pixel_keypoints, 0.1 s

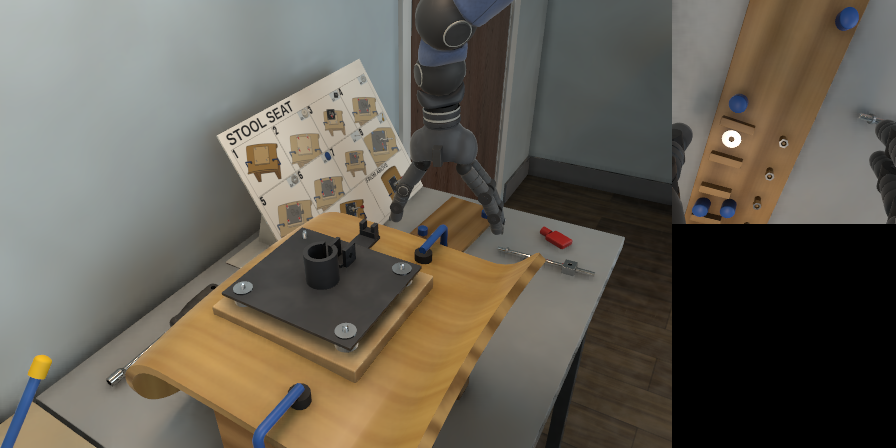R 196 -14 1030, 13 85 51, 93 8 -36, 152, tips 0 -92 176, 15 90 178, -15 91 178. Base. Camera 625, -7 -84 -54

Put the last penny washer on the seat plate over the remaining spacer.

R607394495564482496660491495t500500500i500500500m500500500 B500500500
